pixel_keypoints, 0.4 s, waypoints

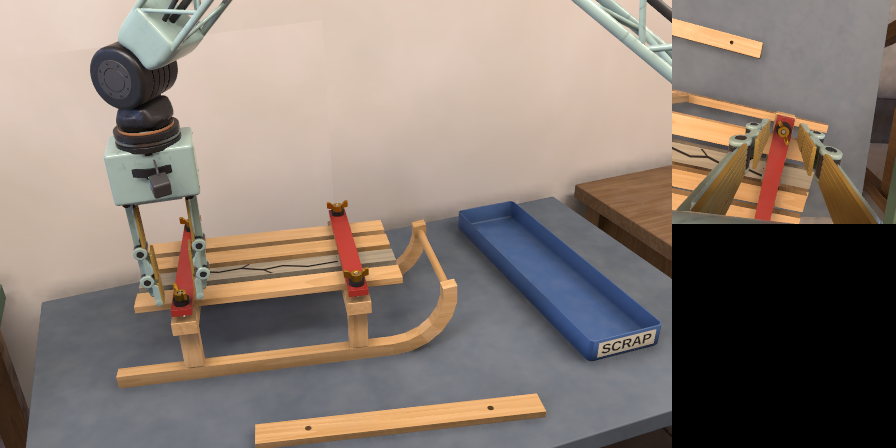R -247 94 1065, 6 88 47, -98 15 -15, 48. Base. Camera 764, -5 -88 -47

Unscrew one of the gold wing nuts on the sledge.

R329487499360595481325582518 B500500500
